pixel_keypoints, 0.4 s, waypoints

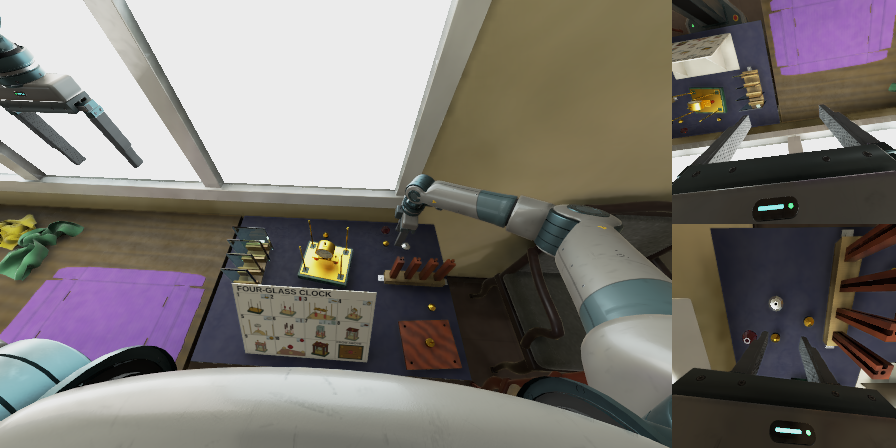R 246 48 883, -3 58 81, -21 79 -57, 58. L -521 -146 510, 0 58 81, -100 -5 4, 128. Base. Camera 1636, 0 -58 -81

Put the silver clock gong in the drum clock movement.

R580500573572513563571536567 L217322500240400500302404500 B500500500
